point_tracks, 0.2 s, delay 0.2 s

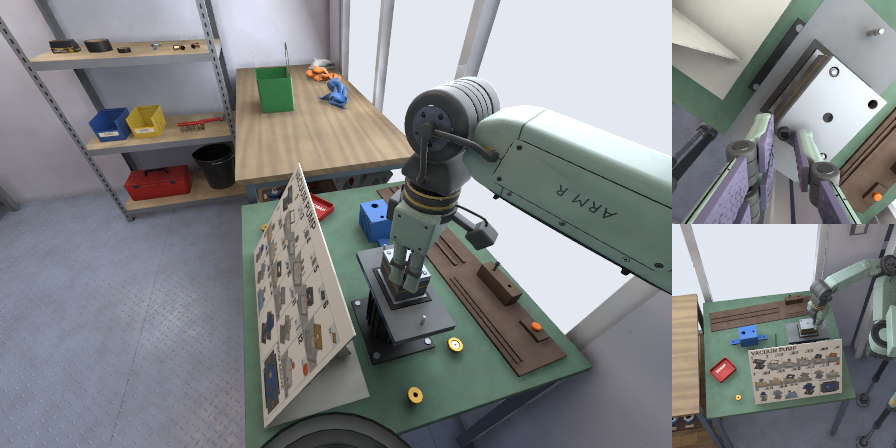R 116 78 441, 0 74 67, 61 -53 59, 16. Base. Head 0 42. Camera 586, 0 -74 -67
0: (423.4, 214.2, 0.361)
1: (402.2, 279.1, 0.431)
2: (412.6, 264.7, 0.452)
base: (0.000, 0.000, 0.000)
head: (0.001, 0.734)

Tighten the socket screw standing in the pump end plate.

0: (423.7, 211.9, 0.365)
1: (412.1, 278.3, 0.432)
2: (403.3, 260.8, 0.458)
